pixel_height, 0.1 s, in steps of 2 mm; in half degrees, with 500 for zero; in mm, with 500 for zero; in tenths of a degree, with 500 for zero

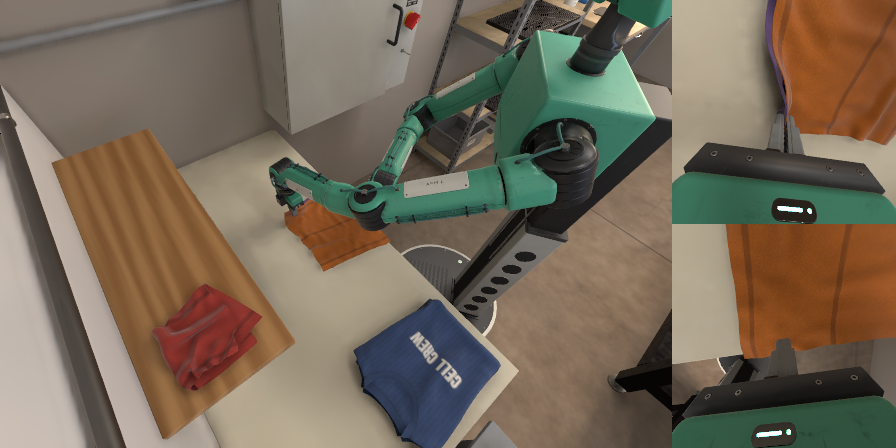R 181 948 687, -5 100 -5, -62 1 78, 0. L -111 946 729, 10 99 -2, 62 -8 -78, 3. Base. Camera 1776, 4 81 58, 100 -5 0

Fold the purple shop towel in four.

R364216415500500500501 L292211415500500500497 B500500500
